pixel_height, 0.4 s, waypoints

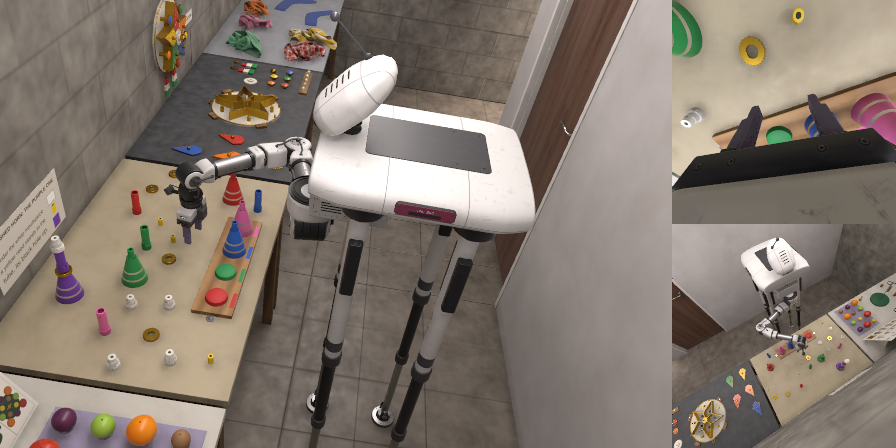R -310 1192 1333, 1 100 0, 25 0 97, 64. Base. Camera 1301, 8 63 77, 99 -12 0

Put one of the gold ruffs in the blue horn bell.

R168249047500499501500 B500500500
